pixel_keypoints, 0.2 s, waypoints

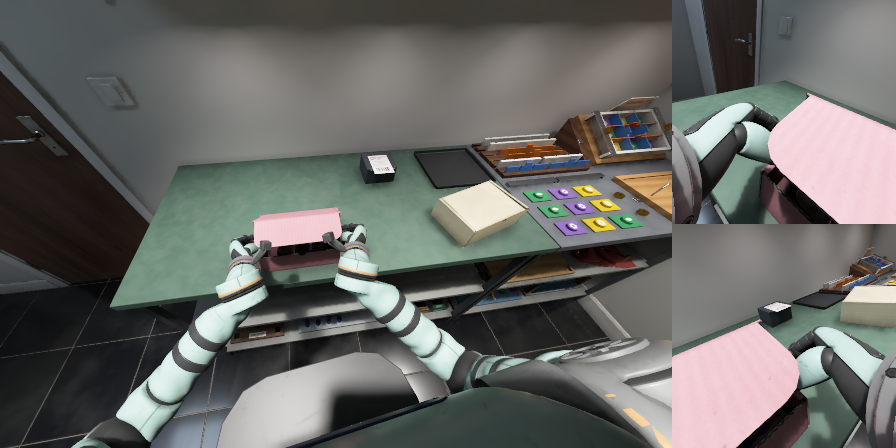R 15 18 614, -54 -12 84, 76 -50 42, 1, tips 14 31 104, 16 46 105, 4 44 104. L -203 45 591, 30 -21 93, 93 30 -23, 3, tips 15 -32 104, 18 -50 106, 3 -46 105. Base. Head -14 47. Camera 592, 1 -64 -77

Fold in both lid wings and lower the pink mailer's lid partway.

R533520504502510504505508499t498509498i501491497m500498500 L387548502427527499418521502t500502500i501497500m500497500 B500501500
